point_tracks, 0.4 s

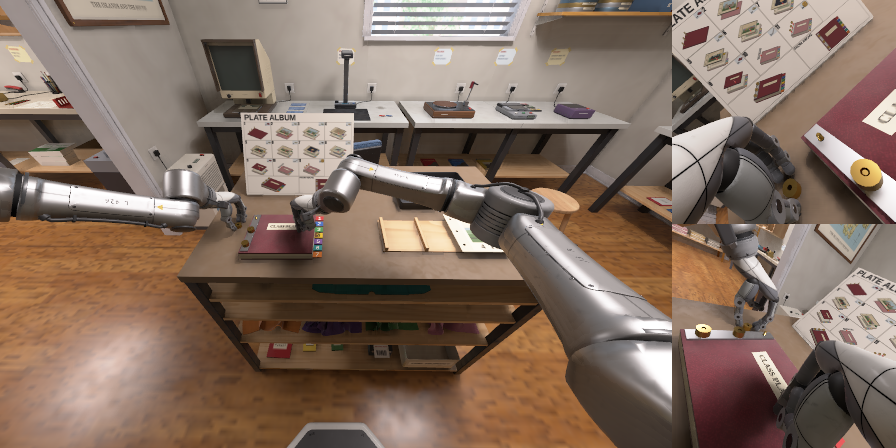R -110 16 687, -18 73 66, -63 -61 49, 0, tips 22 48 87, 18 54 135, 7 47 80, -11 44 72. L -331 -4 749, 0 74 67, -18 66 -73, 27, tips 15 -29 134, 26 -72 136, 7 -72 136, -11 -43 70. Base. Head 0 42. Camera 516, 0 -74 -67
0: (302.7, 196.9, 0.608)
1: (301.1, 230.3, 0.683)
2: (297.5, 226.3, 0.692)
3: (0.022, 0.048, 0.087)
4: (0.018, 0.054, 0.135)
5: (0.007, 0.047, 0.080)
6: (-0.011, 0.044, 0.072)
10: (224.3, 191.9, 0.669)
11: (232.5, 226.6, 0.732)
12: (239.6, 217.4, 0.766)
13: (0.015, -0.029, 0.134)
14: (0.026, -0.072, 0.136)
15: (0.007, -0.072, 0.136)
16: (-0.011, -0.043, 0.070)
base: (0.000, 0.000, 0.000)
head: (0.001, 0.732)

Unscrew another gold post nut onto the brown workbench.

0: (302.9, 199.3, 0.614)
1: (301.5, 232.3, 0.688)
2: (297.9, 228.3, 0.698)
4: (0.016, 0.064, 0.137)
5: (0.006, 0.047, 0.080)
6: (-0.011, 0.043, 0.072)
10: (223.7, 190.2, 0.665)
11: (231.5, 225.8, 0.726)
12: (239.6, 215.6, 0.765)
13: (0.014, -0.026, 0.134)
14: (0.025, -0.076, 0.136)
15: (0.007, -0.076, 0.136)
16: (-0.011, -0.043, 0.071)
head: (0.003, 0.733)
